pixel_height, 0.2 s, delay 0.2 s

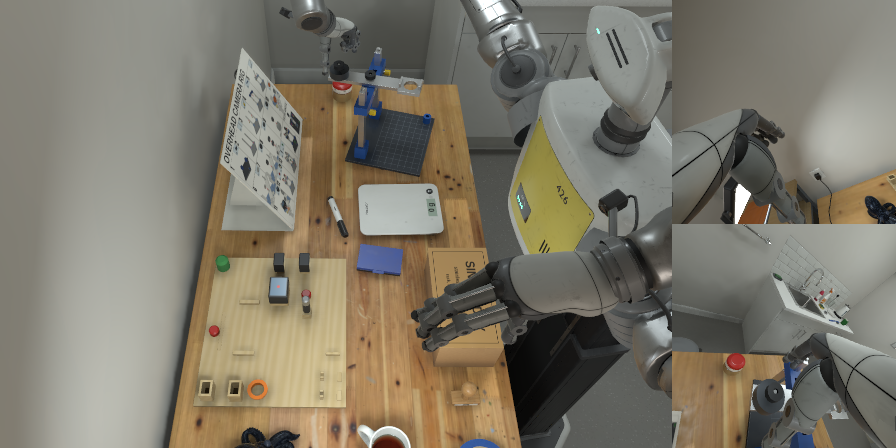R 2 958 1251, 4 100 -1, 64 -2 76, 103, tips 9 -10 133, 25 111 135, 7 108 135, -11 44 71. L 144 570 280, -48 87 -11, 86 49 15, 104, tips 9 10 133, 25 -112 135, 6 -113 135, -11 -113 131. Base. Camera 1229, 0 81 59, 100 0 0

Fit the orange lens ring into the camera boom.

R336054286500507500488t502510501i500495500m500493500r500500500 L468324659
